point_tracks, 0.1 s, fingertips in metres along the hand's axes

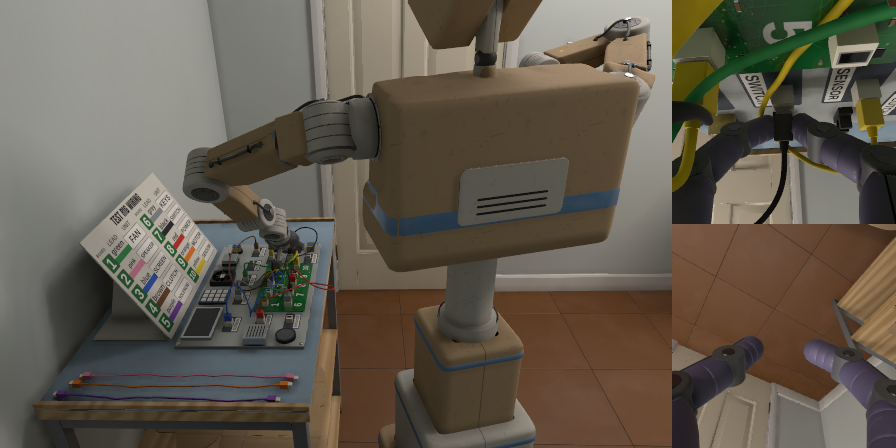R 463 -105 1375, -3 81 58, -89 24 -38, 26, tips 0 -21 146, 0 21 147. L -135 76 1502, 9 33 94, -99 -1 10, 5, tips 0 11 145, 0 -11 146. Base. Camera 772, -5 -89 -45
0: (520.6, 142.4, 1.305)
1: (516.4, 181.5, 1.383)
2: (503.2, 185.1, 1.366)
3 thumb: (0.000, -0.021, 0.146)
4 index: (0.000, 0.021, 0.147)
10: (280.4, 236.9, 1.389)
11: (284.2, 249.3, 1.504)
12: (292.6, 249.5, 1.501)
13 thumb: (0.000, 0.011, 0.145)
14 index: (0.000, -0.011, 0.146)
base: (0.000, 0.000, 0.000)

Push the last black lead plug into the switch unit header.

0: (520.5, 142.4, 1.305)
1: (516.4, 181.5, 1.384)
2: (503.1, 185.1, 1.366)
3 thumb: (0.000, -0.022, 0.146)
4 index: (0.000, 0.022, 0.147)
10: (280.6, 238.3, 1.389)
11: (285.1, 250.9, 1.503)
12: (291.9, 251.0, 1.501)
13 thumb: (0.000, -0.018, 0.127)
14 index: (0.000, 0.030, 0.117)
